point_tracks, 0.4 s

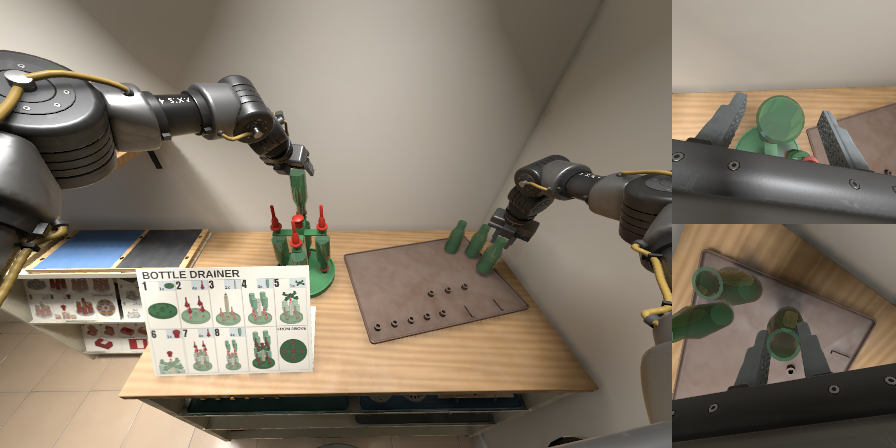R 548 60 766, 17 62 76, 72 45 -53, 29. L -114 -159 677, 17 14 98, 97 16 -19, 76. Base. Head -9 40. Camera 711, 0 -76 -65
0: (514.8, 218.0, 0.675)
1: (491.6, 237.6, 0.779)
2: (507.8, 244.8, 0.753)
10: (280.0, 150.4, 0.560)
11: (311.9, 170.7, 0.668)
12: (281.2, 167.0, 0.686)
base: (0.000, 0.000, 0.000)
head: (-0.152, 0.702)

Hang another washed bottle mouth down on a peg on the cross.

0: (518.8, 198.2, 0.625)
1: (493.6, 227.6, 0.713)
2: (500.6, 230.9, 0.703)
10: (271.8, 141.4, 0.523)
11: (311.6, 157.7, 0.624)
12: (280.1, 158.2, 0.651)
